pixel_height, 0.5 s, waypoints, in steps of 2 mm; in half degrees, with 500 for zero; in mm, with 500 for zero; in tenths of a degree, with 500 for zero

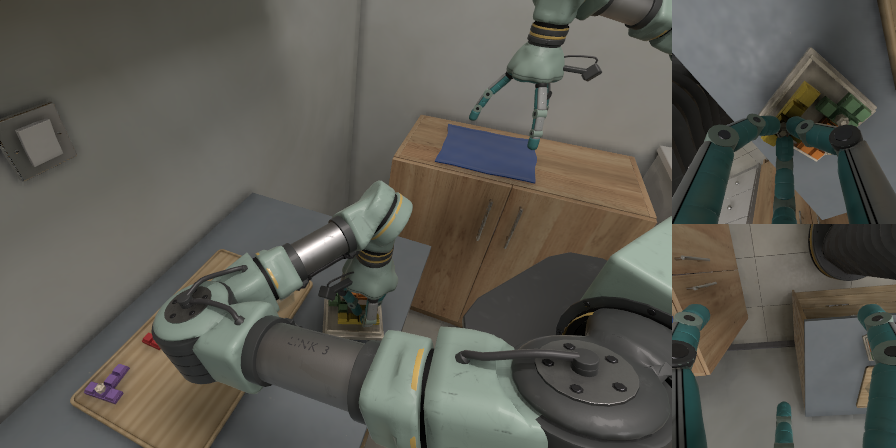R 370 312 705, 0 100 0, -85 0 -53, 142, tips 0 -82 147, 71 41 147, -71 41 147. L 71 571 433, -2 100 2, -91 -2 41, 9, tips 0 12 146, 11 -7 146, -12 -6 146. Base. Camera 1453, 2 64 77, 100 -3 0

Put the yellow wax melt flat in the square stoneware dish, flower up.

R515122570500500500500 L362317431500502500491t500495498i494502497m506503497 B500500500
